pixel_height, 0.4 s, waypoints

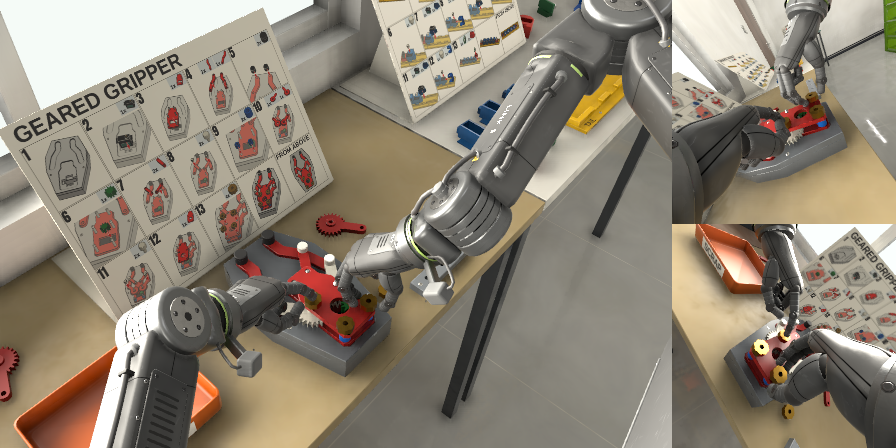R 51 622 464, 2 100 -1, -94 2 34, 26, tips 13 20 104, 20 58 105, 6 58 105, -8 34 55, -18 33 50. L -53 635 427, 32 94 9, -40 22 -89, 0, tips 27 -65 79, 24 -92 102, 4 -33 53, -8 -32 49, -19 -32 46. Base. Camera 701, 1 72 69, 100 -1 0

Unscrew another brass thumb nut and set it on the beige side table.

R367300077502625500501t500500500i500500500m500499500r500500500l500500500 L285331062499500501500t500500500i497507502m500500500r500500500l500500501 B500500500
